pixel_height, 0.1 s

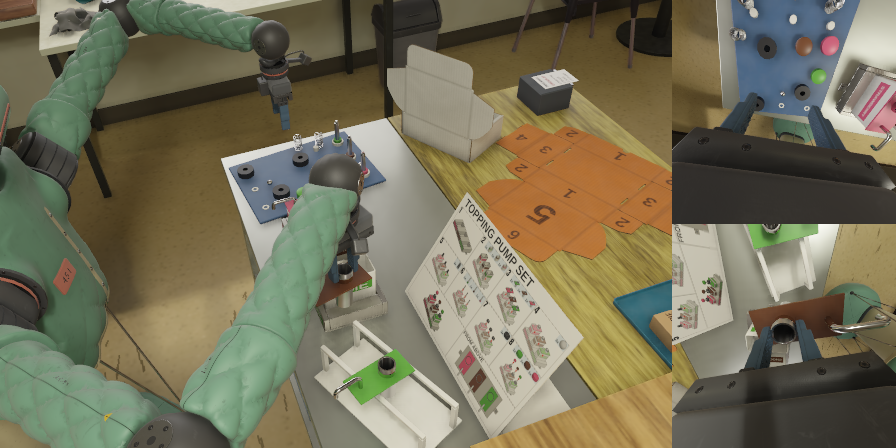R -37 842 792, 0 100 0, -81 0 -59, 33. L -192 879 1368, 0 100 0, 33 0 -94, 72. Camera 1082, -4 68 74, 100 6 0

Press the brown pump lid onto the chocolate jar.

R339242256500508500494 L280116203500500500500
